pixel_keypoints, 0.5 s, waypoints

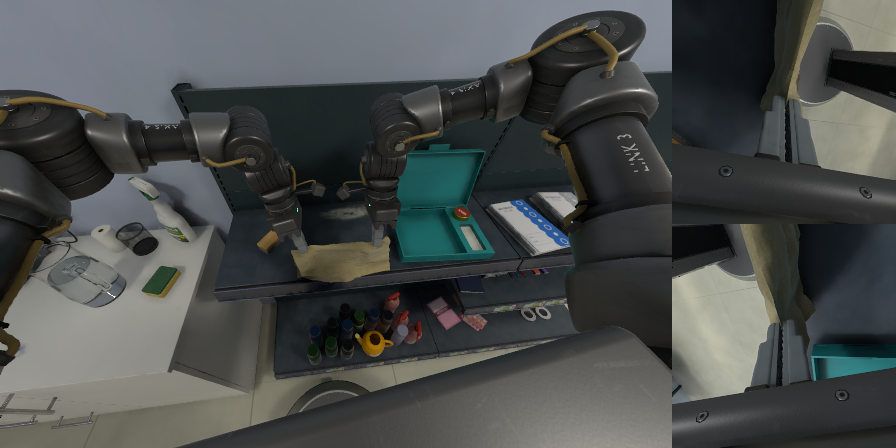R 104 42 572, 3 83 56, -10 -55 83, 2. L -83 58 561, 25 77 59, 11 58 -81, 2. Base. Head -12 49. Camera 577, 0 -66 -75

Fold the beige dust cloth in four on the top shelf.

R533446652531505642530501628 L452459656467516635467506640 B500500500
